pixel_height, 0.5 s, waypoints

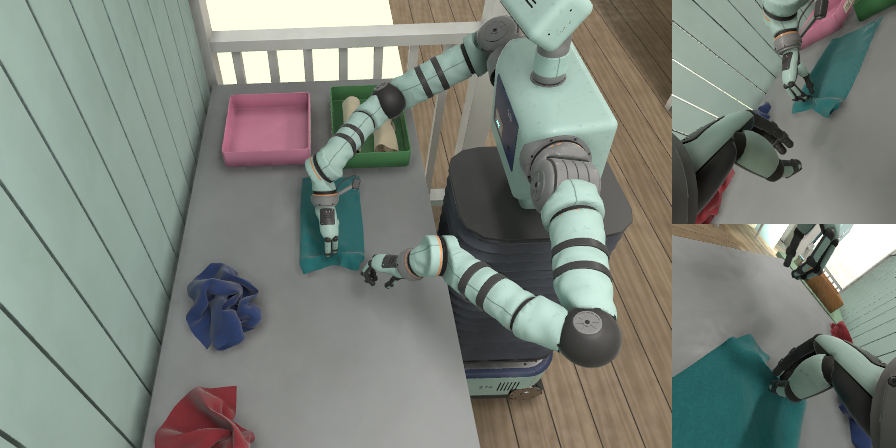R -30 1033 796, 0 100 -4, 2 -4 -100, 6, tips 12 29 104, 18 47 105, 4 48 105. L 79 964 651, -8 100 4, 91 9 -40, 18, tips 13 -24 104, 18 -54 105, 4 -55 105. Base. Camera 1067, -1 76 65, 100 2 0

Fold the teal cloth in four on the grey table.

R330214093477500499505t500498500i500503500m500503500 L380281103500500500501t500500500i500500500m500500500 B500500500
